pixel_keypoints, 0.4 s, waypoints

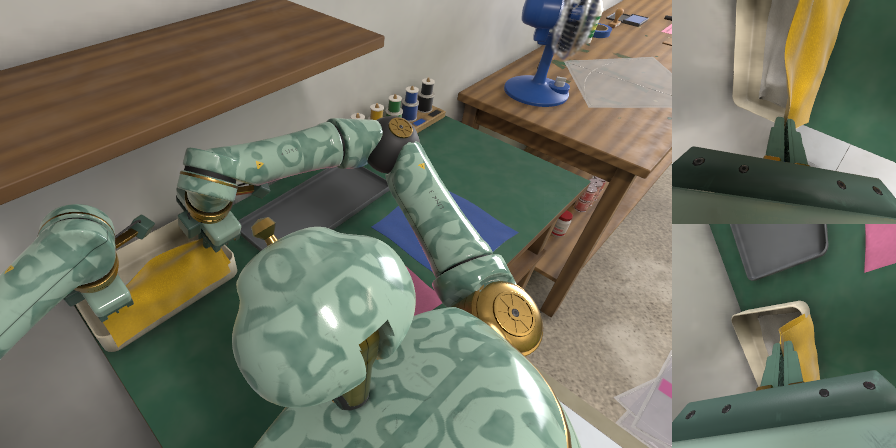R -229 26 774, -28 45 85, 63 75 -19, 3. L -359 114 682, -29 43 85, 61 77 -18, 3. Base. Camera 1480, 0 -72 -69

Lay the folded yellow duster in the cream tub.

R351466614355517594363532588 L245546630271609599263592606 B500500500
